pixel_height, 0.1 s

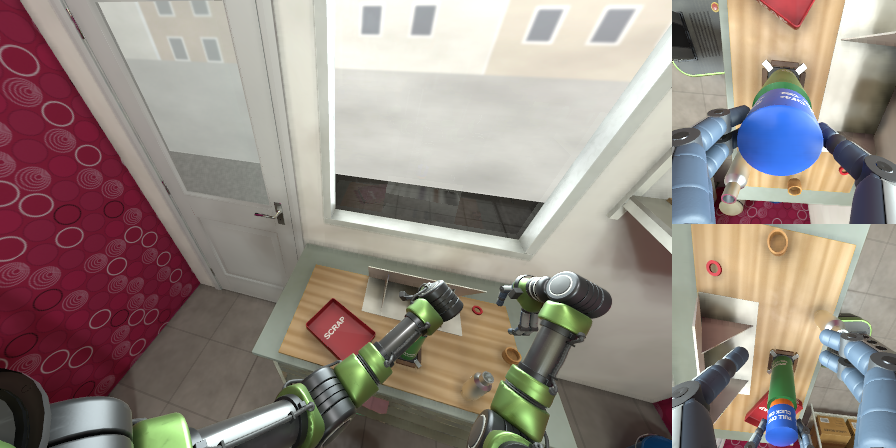R 503 667 350, 0 100 0, 0 0 -100, 69, tips 0 -44 145, 12 42 147, -12 42 147. L 270 744 380, 0 100 0, 27 0 96, 59, tips 0 37 145, 12 -39 146, -12 -40 147. Base. Camera 1002, 0 66 75, 100 0 0

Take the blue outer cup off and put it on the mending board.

R507315335500500500501t500500500i500500500m500500500 L419317262500500500485t500467489i500529493m500531493 B500500500
